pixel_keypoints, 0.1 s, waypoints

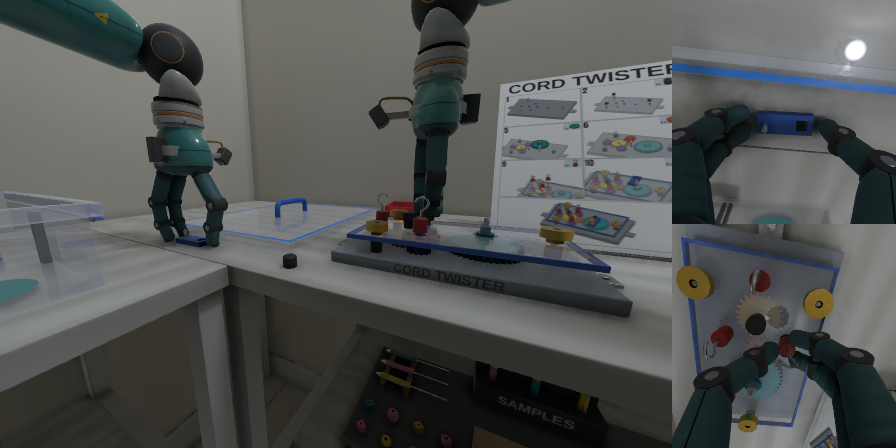R 125 -25 323, 1 97 23, 27 -23 94, 8, tips 0 -13 146, 12 13 147, -12 11 147. L -216 13 362, -1 98 20, 91 9 -41, 64, tips 0 42 146, 12 -40 146, -12 -40 146. Base. Head 28 12. Camera 104, 0 -98 -21

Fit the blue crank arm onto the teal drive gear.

R599323499593470510591466488t500501499i500497500m500498499 L347391503377518498339510504t500500500i500500500m500500500 B500499500 E498500
